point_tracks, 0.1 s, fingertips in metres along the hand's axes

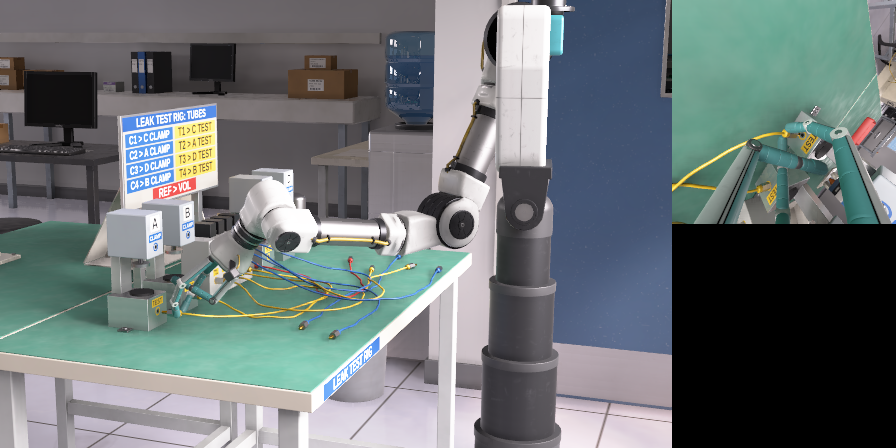R -298 171 1961, -62 70 35, -71 -69 13, 37, tips 0 53 154, 10 3 199, -11 4 199. Base. Camera 562, 0 -98 -18
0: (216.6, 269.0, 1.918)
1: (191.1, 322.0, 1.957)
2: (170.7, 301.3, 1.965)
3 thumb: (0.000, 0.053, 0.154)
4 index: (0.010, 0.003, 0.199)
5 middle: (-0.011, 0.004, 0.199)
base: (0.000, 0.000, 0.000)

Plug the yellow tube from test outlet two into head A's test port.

0: (215.9, 268.9, 1.919)
1: (187.8, 319.3, 1.958)
2: (172.8, 304.0, 1.964)
4 index: (0.003, 0.002, 0.196)
5 middle: (-0.003, 0.002, 0.196)
